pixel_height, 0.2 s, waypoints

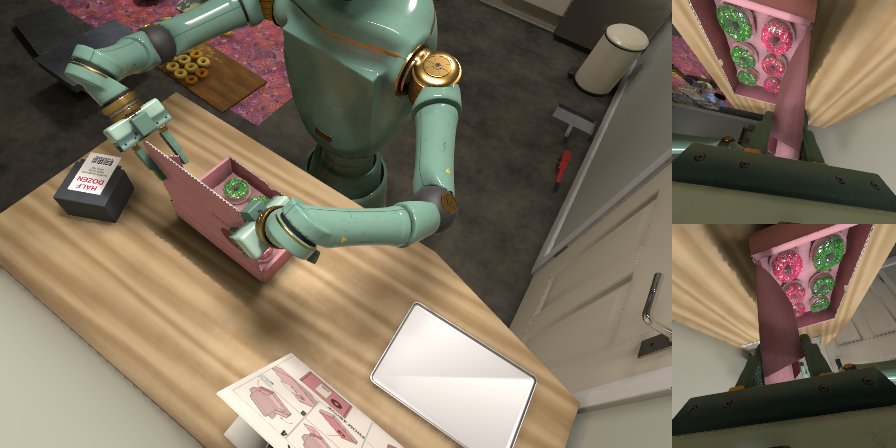R -278 664 527, 53 75 -39, 63 -4 78, 46. L -118 666 397, -52 73 44, -62 3 -79, 31. Base. Camera 873, 7 85 52, 100 -8 0

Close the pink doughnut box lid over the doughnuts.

R172165213500501499494 L243224206499500499495 B500500501
